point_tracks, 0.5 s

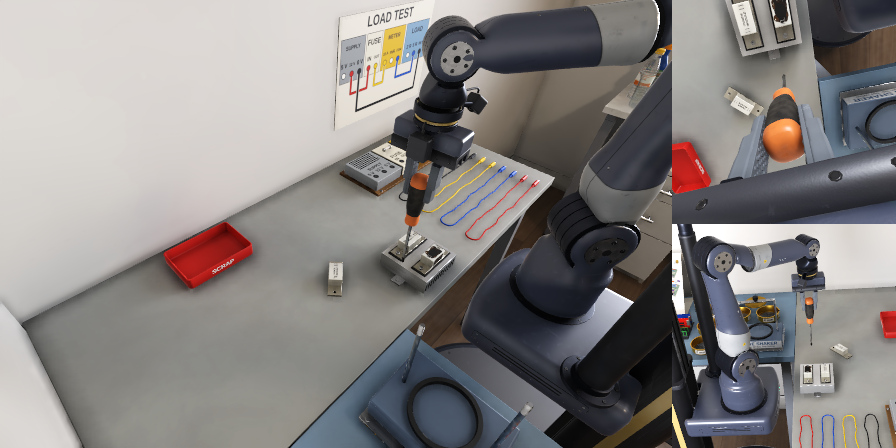R 139 -56 642, -5 76 65, 77 44 -46, 29. Base. Camera 637, 5 -75 -65
0: (433.6, 122.9, 0.564)
1: (405.6, 183.6, 0.653)
2: (430.8, 195.2, 0.631)
base: (0.000, 0.000, 0.000)

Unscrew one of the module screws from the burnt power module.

0: (457.3, 123.0, 0.599)
1: (437.4, 182.5, 0.685)
2: (441.2, 189.1, 0.670)
